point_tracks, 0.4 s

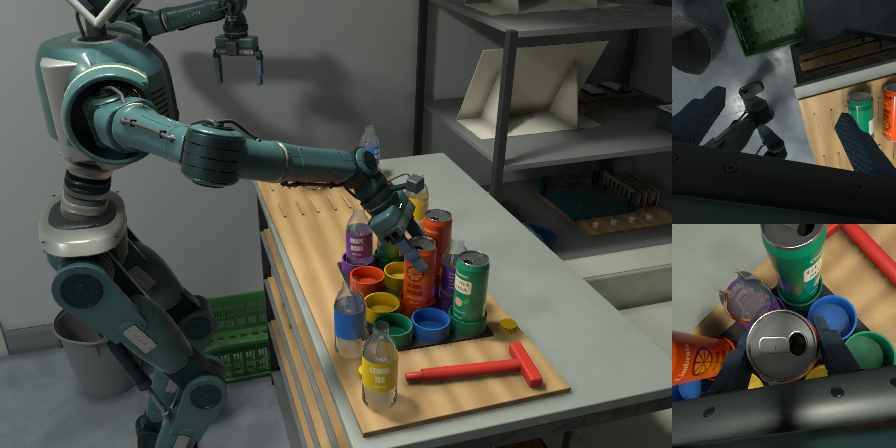R 163 60 1231, 60 77 20, -29 45 -84, 57. L -273 -410 1882, 1 89 46, 97 10 -23, 110. Base. Camera 763, -2 -89 -46
0: (384.5, 205.1, 1.207)
1: (426.2, 245.4, 1.264)
2: (418.8, 265.7, 1.199)
10: (235.4, 35.5, 1.827)
11: (260.4, 79.9, 1.868)
12: (217.6, 77.3, 1.897)
base: (0.000, 0.000, 0.000)

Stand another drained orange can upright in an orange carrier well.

0: (384.4, 206.2, 1.208)
1: (426.5, 245.1, 1.269)
2: (418.3, 268.1, 1.196)
